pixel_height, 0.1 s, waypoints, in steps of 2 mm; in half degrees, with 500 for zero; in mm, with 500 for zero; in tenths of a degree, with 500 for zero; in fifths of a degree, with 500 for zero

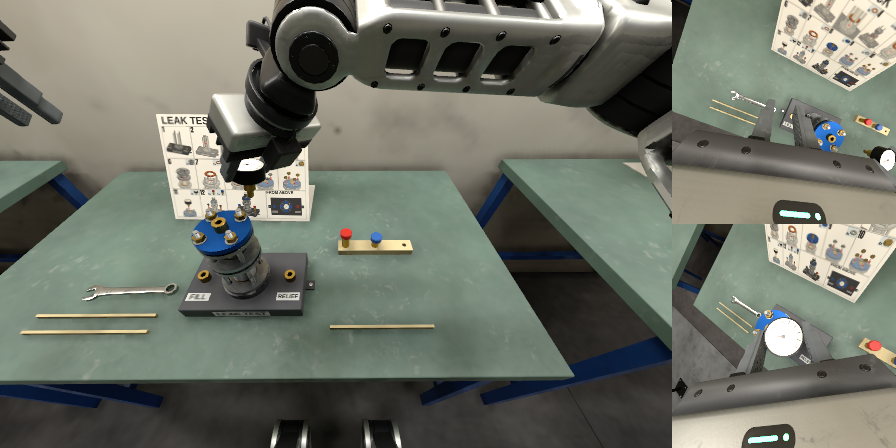R -131 180 290, -55 77 32, 68 20 70, 48. L -392 107 304, -8 92 39, 98 0 20, 26. Base. Head 0 46. Camera 1298, 0 72 70, 100 0 0

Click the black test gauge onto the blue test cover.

R218182551516478491490 L032112595499500499500 B500500500 E504500
